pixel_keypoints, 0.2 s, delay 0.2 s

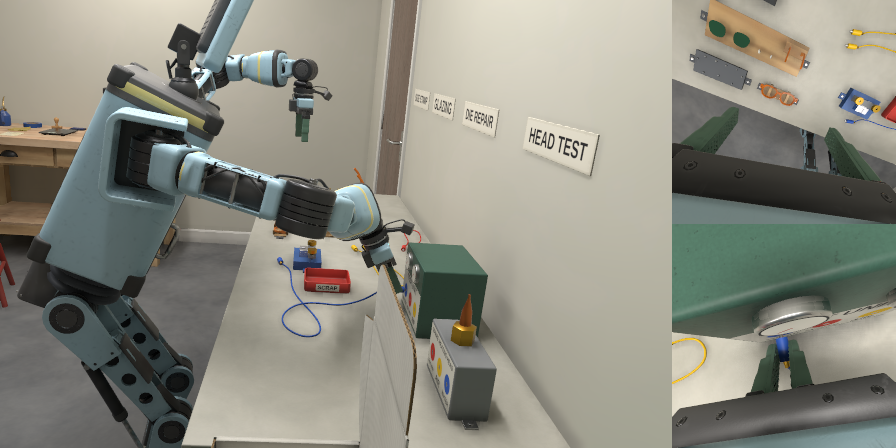R 148 152 1345, 41 87 26, 4 27 -96, 13. L -113 -290 1804, -7 96 28, 23 29 -93, 110. Base. Camera 1367, 8 -96 -28

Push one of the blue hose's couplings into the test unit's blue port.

R549530501568589496569594506 L468312500469372500463364500
